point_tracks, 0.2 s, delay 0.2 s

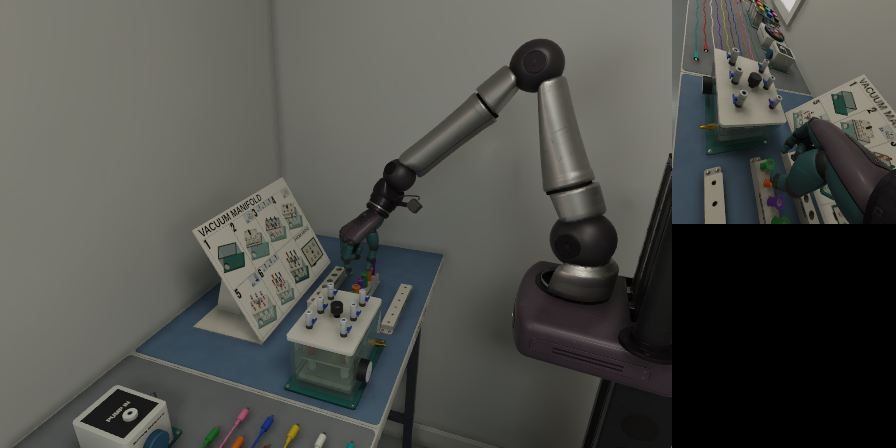R 55 104 1031, 2 92 38, -90 18 -41, 18, tips 15 24 124, 15 70 125, 6 43 74, -10 40 66, -21 39 60. Base. Camera 643, -1 -92 -39
0: (358.6, 220.1, 0.985)
1: (365.3, 265.5, 1.039)
2: (351.3, 269.1, 1.024)
3: (0.015, 0.024, 0.124)
4: (0.015, 0.070, 0.125)
5: (0.006, 0.043, 0.074)
6: (-0.010, 0.040, 0.066)
7: (-0.021, 0.039, 0.060)
base: (0.000, 0.000, 0.000)

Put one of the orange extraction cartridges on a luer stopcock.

0: (355.4, 241.1, 1.043)
1: (362.0, 283.4, 1.095)
2: (348.0, 286.0, 1.085)
4: (0.015, 0.069, 0.125)
5: (0.006, 0.043, 0.073)
